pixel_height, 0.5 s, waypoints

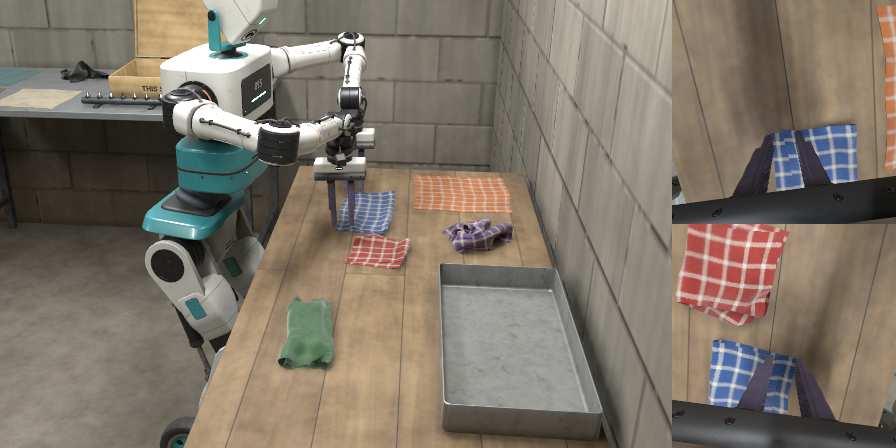R 18 847 1915, 5 100 0, -99 5 10, 33. L 51 847 2160, 5 100 -1, 99 -5 -10, 33. Base. Camera 876, 0 41 91, 100 0 0

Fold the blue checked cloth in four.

R342219028500500501493 L353185028500500500493 B500500500
